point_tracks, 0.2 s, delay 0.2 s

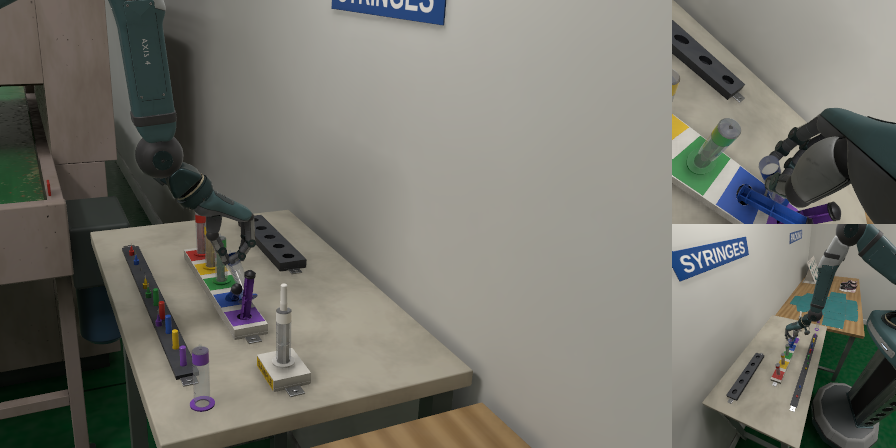R -188 60 1253, 0 93 36, 93 -14 35, 4, tips 15 35 124, 25 65 127, 5 45 120. Base. Camera 597, 3 -94 -34
0: (227.6, 193.2, 1.210)
1: (225.1, 256.8, 1.249)
2: (238.1, 254.8, 1.257)
3: (0.015, 0.035, 0.124)
4: (0.025, 0.065, 0.127)
5: (0.005, 0.045, 0.120)
base: (0.000, 0.000, 0.000)

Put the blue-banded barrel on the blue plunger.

0: (239.9, 176.4, 1.217)
1: (238.0, 239.8, 1.258)
2: (248.7, 238.2, 1.265)
3: (0.018, 0.037, 0.123)
4: (0.022, 0.052, 0.123)
5: (0.006, 0.054, 0.124)
base: (0.000, 0.000, 0.001)
